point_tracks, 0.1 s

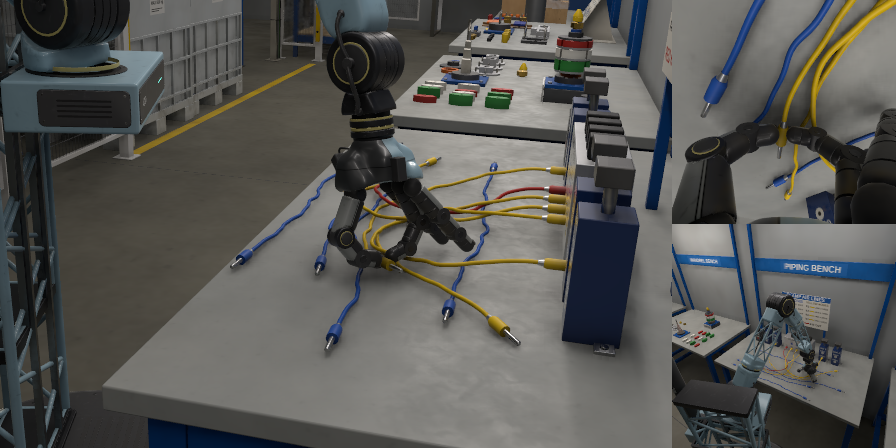R 68 54 1180, 10 98 19, 87 -18 47, 8, tips 0 -18 158, 30 123 159, 0 13 159, -30 121 161. Base. Camera 1293, 4 -94 -33
0: (375.9, 177.0, 1.157)
1: (375.5, 263.8, 1.174)
2: (392.1, 259.8, 1.187)
3: (0.000, -0.018, 0.158)
4: (0.030, 0.123, 0.159)
5: (0.000, 0.013, 0.159)
6: (-0.030, 0.121, 0.161)
base: (0.000, 0.000, 0.000)

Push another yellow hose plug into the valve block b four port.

0: (376.7, 162.2, 1.151)
1: (378.7, 249.3, 1.169)
2: (390.8, 246.5, 1.178)
3: (0.000, -0.009, 0.153)
4: (0.030, 0.115, 0.166)
5: (0.000, -0.001, 0.151)
6: (-0.030, 0.112, 0.168)
